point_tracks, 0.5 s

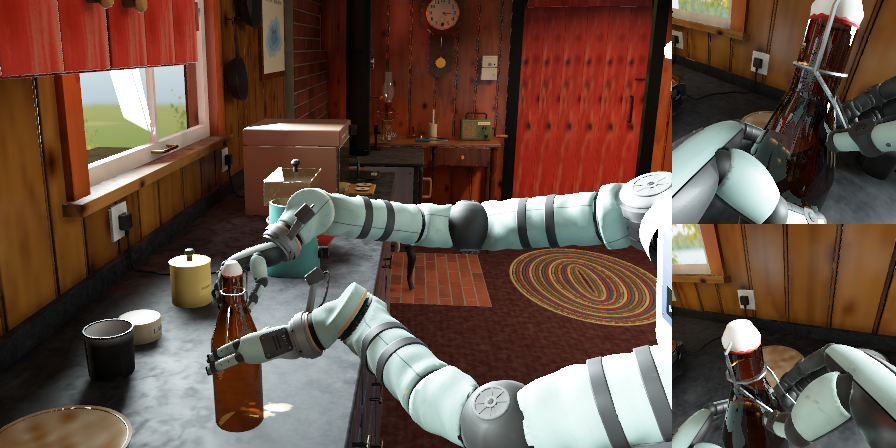R -144 122 1005, -4 85 -53, -100 -1 6, 15, tips 11 27 103, 16 57 105, 3 52 104. L -149 193 998, -55 37 75, 76 -16 63, 61, tips 16 -1 105, 19 -74 105, 4 -76 105. Camera 543, 0 -97 -25
0: (245.9, 235.8, 1.068)
1: (248.8, 306.1, 1.004)
2: (225.1, 305.6, 1.006)
3: (0.011, 0.027, 0.103)
4: (0.016, 0.057, 0.105)
5: (0.003, 0.052, 0.104)
10: (272.5, 335.4, 0.908)
11: (256.4, 347.6, 1.024)
12: (209.2, 363.1, 0.973)
13: (0.016, -0.001, 0.105)
14: (0.019, -0.074, 0.105)
15: (0.004, -0.076, 0.105)

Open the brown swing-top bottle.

0: (247.4, 213.9, 1.082)
1: (245.4, 281.7, 1.019)
2: (231.8, 281.5, 1.020)
3: (0.017, 0.058, 0.089)
4: (0.016, 0.028, 0.094)
5: (0.004, 0.042, 0.100)
10: (272.7, 338.1, 0.907)
11: (252.8, 351.6, 1.019)
12: (214.1, 364.5, 0.977)
13: (0.013, -0.046, 0.094)
14: (0.017, -0.049, 0.102)
15: (0.004, -0.059, 0.103)
